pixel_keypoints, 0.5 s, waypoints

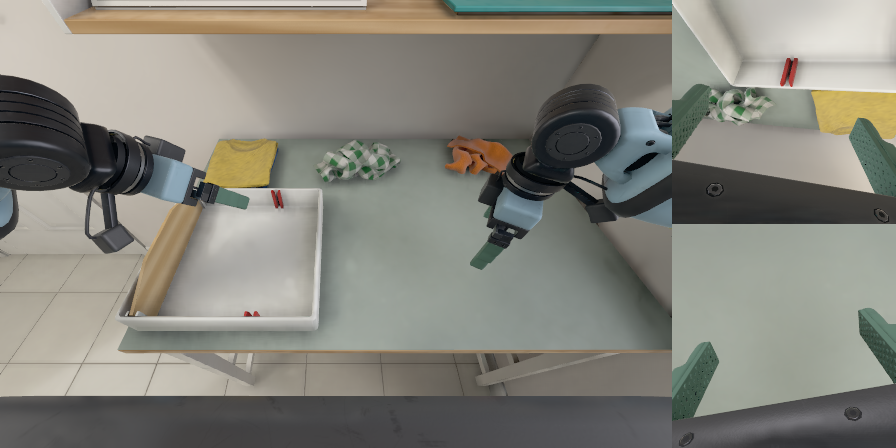R 264 21 447, 0 62 78, -50 68 -54, 110. L -203 -51 415, 29 11 95, -91 -27 31, 110. Base. Head 0 52. Camera 1278, 0 -61 -79

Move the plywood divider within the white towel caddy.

R688441500 L263490457290552404369556473
